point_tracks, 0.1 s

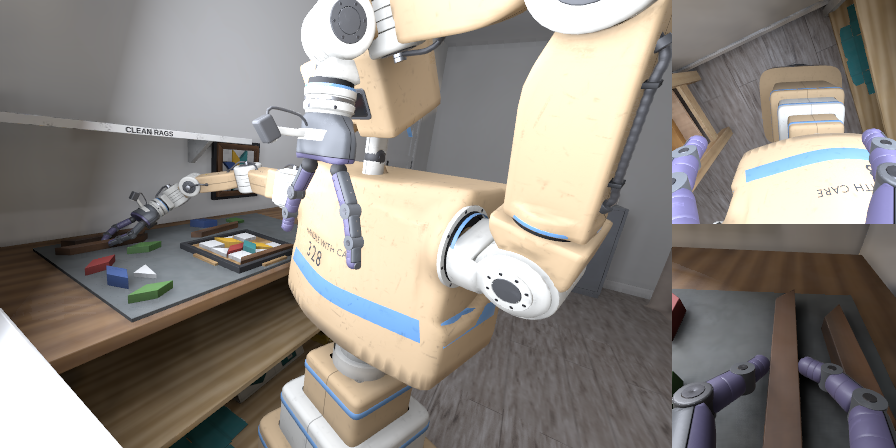R -662 47 903, -51 61 -61, -84 -22 49, 23, tips 0 -20 146, 0 20 147. L -25 16 392, -11 96 24, -60 -26 75, 126, tips 0 75 146, 0 -74 147. Base. Camera 1145, 11 -96 -24
0: (145.5, 214.7, 0.975)
1: (112.8, 240.8, 0.892)
2: (105.8, 237.2, 0.913)
3: (0.000, -0.020, 0.146)
4: (0.000, 0.020, 0.147)
10: (325.1, 138.8, 0.363)
11: (287.6, 221.4, 0.447)
12: (352.6, 255.1, 0.337)
13: (0.000, 0.075, 0.146)
14: (0.000, -0.074, 0.147)
base: (0.000, 0.000, 0.000)

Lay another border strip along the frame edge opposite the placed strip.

0: (145.4, 214.8, 0.975)
1: (111.4, 240.2, 0.896)
2: (107.1, 238.0, 0.909)
3: (0.000, -0.018, 0.146)
4: (0.000, 0.015, 0.147)
10: (325.3, 138.8, 0.363)
11: (287.7, 221.3, 0.447)
12: (352.7, 255.1, 0.337)
